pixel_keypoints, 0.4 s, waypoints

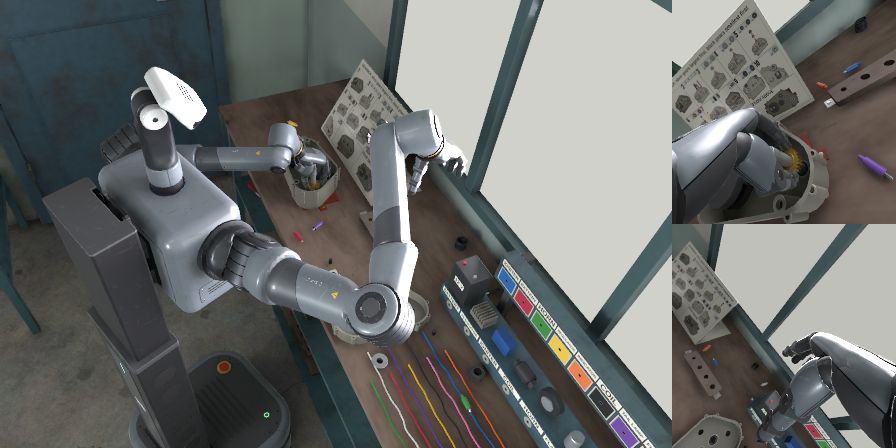R 208 -104 1249, -5 66 75, 72 -50 49, 96, tips 17 -13 122, 29 106 123, 6 107 125, -18 107 121. L -68 -131 1733, -8 68 73, -83 36 -43, 28, tips 16 -22 124, 25 -67 124, 6 -65 124, -14 -43 56. Base. Camera 1303, 5 -66 -75

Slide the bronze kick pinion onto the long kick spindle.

R603365500 L479392502473439504482434500t502487497i499506498m500508497r500500500 B500500500
